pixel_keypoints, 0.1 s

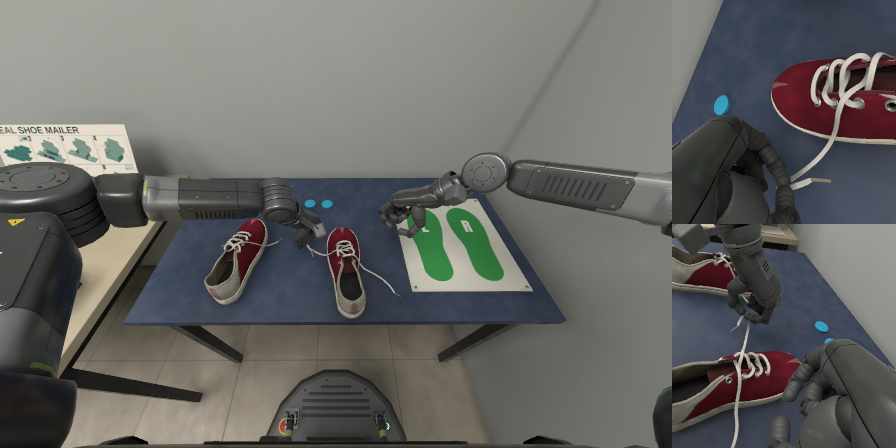R 141 19 541, -20 80 56, -77 -48 42, 6, tips 18 32 107, 18 62 108, 7 43 74, -10 40 66, -21 39 59. L -87 58 642, -20 74 64, -56 45 -70, 0, tips 18 -38 106, 20 -51 108, 7 -44 68, -10 -42 61, -21 -41 55. Base. Head 0 46. Camera 602, 0 -66 -76

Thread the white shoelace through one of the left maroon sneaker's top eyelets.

R576444500562515497551505503t500500500i500500500m500500500r500500500l500500500 L475479489468531489471525491t500497499i500504497m500500500l501500500 B500500500
